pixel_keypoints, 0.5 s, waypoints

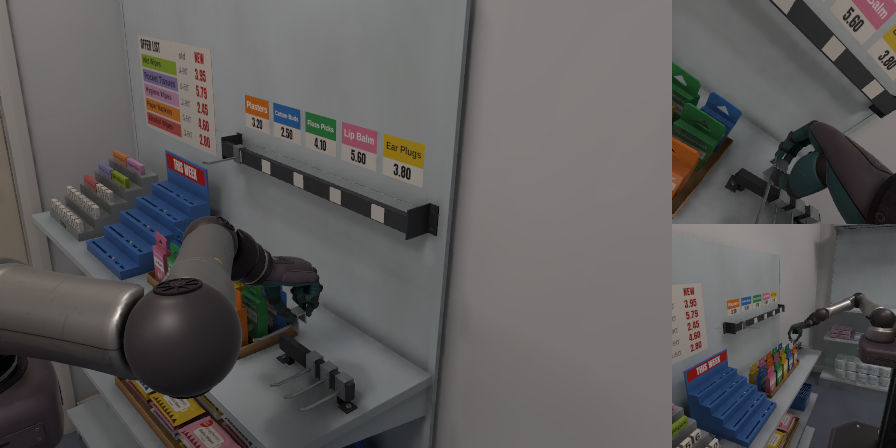R -64 146 1053, 18 84 50, 75 -45 48, 14, tips 15 31 124, 23 61 125, 6 60 125, -10 40 59, -21 40 53. Base. Camera 642, 1 -93 -37

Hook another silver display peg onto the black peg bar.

R425432550436525551445517544t501512496i500496499m500494497r500501499l500501499 B500501500
